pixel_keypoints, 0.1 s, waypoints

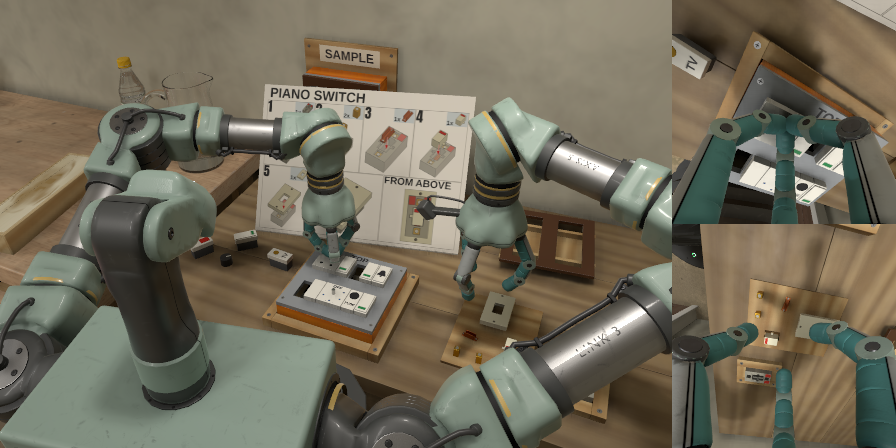R 219 82 835, 4 80 59, 70 -45 56, 56, tips 0 -36 146, 31 18 147, -31 18 146. L -6 54 1008, 7 79 61, 81 -41 43, 0, tips 0 10 140, 6 -1 140, -5 -1 140. Base. Camera 707, -4 -80 -59

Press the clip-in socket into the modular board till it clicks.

R653481499629600499657561499t500500500i500500500m500499500 L488476508496554505487560505t500491497i488504493m512505493
